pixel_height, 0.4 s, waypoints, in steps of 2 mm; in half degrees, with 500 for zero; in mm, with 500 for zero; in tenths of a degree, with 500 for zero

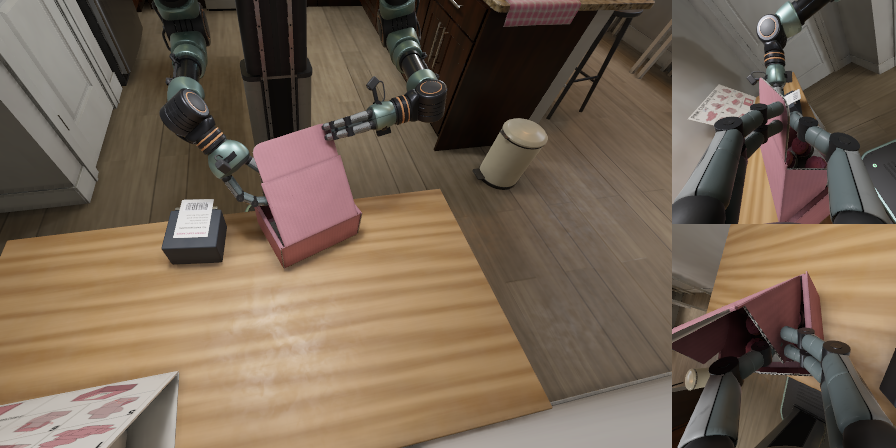R -128 588 493, 64 70 -32, -75 47 -46, 0, tips 0 -10 144, 12 4 146, -12 7 146. L 18 475 601, -94 22 -25, -7 60 80, 3, tips 0 12 146, 12 -8 147, -12 -8 147. Base. Camera 1506, 5 81 59, 100 -6 0

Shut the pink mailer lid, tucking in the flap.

R264198459500500499500t500527482i500489495m500483493 L334136515500512500497t500477487i500518491m500518490 B500500500
